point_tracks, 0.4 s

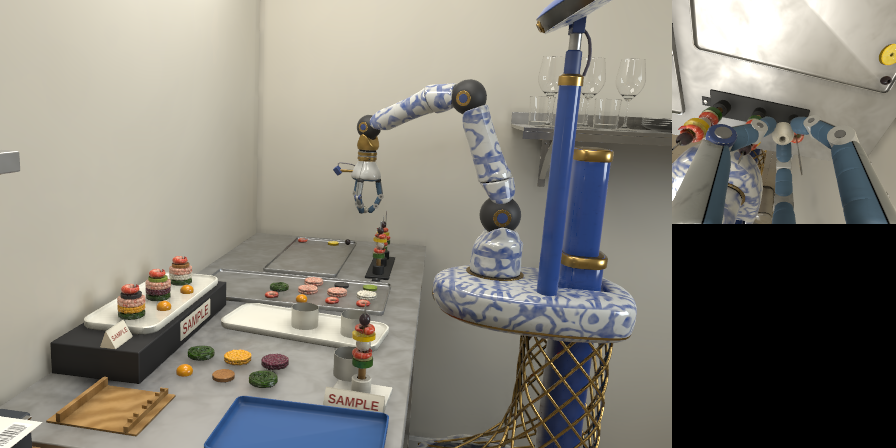R 88 -49 1902, -5 98 19, 46 -15 88, 20, tips 0 -18 146, 15 8 146, -16 9 146. Base. Camera 498, 4 -98 -20
0: (365.5, 169.0, 1.879)
1: (360.5, 208.1, 1.885)
2: (365.8, 206.4, 1.920)
3: (0.000, -0.018, 0.146)
4: (0.015, 0.008, 0.146)
5: (-0.016, 0.009, 0.146)
base: (0.000, 0.000, 0.000)

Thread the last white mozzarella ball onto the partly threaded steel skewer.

0: (386.2, 154.9, 1.898)
1: (382.5, 193.4, 1.910)
2: (385.6, 192.5, 1.932)
3: (0.000, -0.014, 0.145)
4: (0.008, 0.005, 0.143)
5: (-0.011, 0.006, 0.144)
